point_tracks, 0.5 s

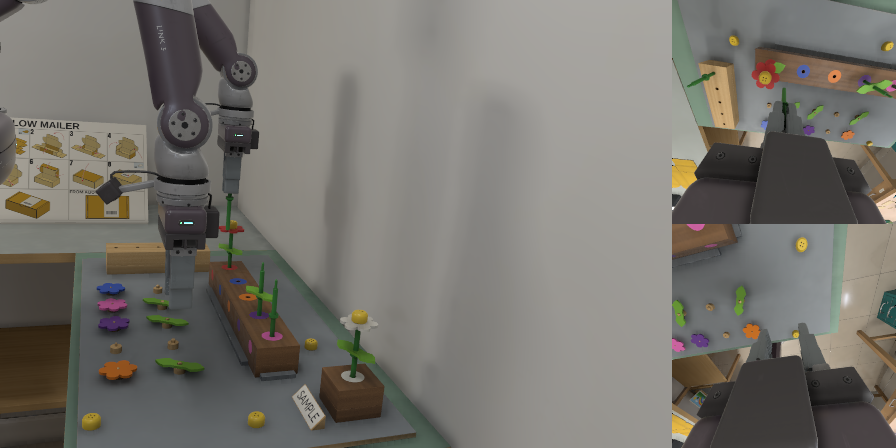R -208 90 819, -10 97 24, 35 26 -90, 40. L -208 -74 1226, -11 96 25, 32 27 -91, 7. Base. Camera 491, 10 -96 -25
0: (181.0, 202.7, 0.790)
1: (174.6, 283.3, 0.846)
2: (180.2, 299.9, 0.792)
10: (233.8, 124.4, 1.196)
11: (230.8, 186.8, 1.213)
12: (228.5, 183.9, 1.238)
base: (0.000, 0.000, 0.000)

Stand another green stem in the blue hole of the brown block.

0: (181.3, 202.8, 0.790)
1: (174.9, 283.4, 0.846)
2: (180.4, 300.0, 0.792)
10: (244.8, 168.5, 1.180)
11: (241.2, 230.6, 1.200)
12: (240.4, 227.8, 1.219)
